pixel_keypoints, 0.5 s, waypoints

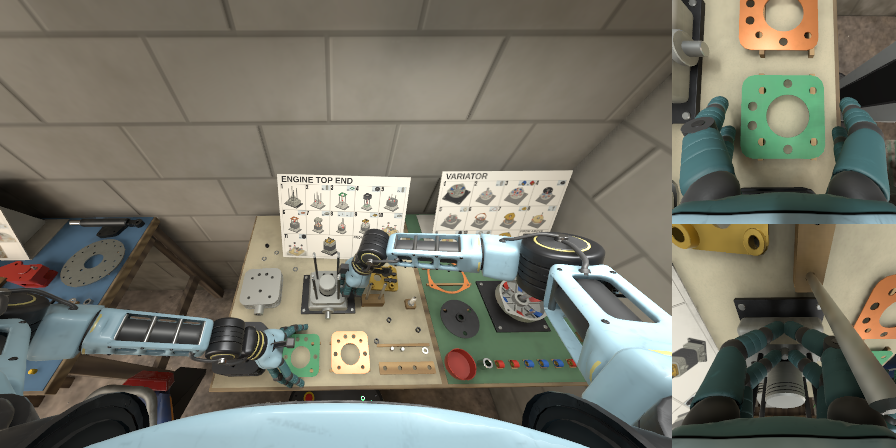R 37 188 680, -23 60 76, 1 79 -62, 0, tips 18 -6 131, 19 7 130, -19 12 131, -19 -10 131. L -105 351 606, 55 52 66, 1 78 -62, 112, tips 19 66 131, 19 -66 131, -19 -66 131, -19 66 131. Base. Head 0 52. Camera 1526, 0 -62 -79

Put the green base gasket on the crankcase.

R523564500511584504511597496t500503499i500496499m500494498r500506498 L428682507458733514463656503t500493501i500505501m500505501r500495501
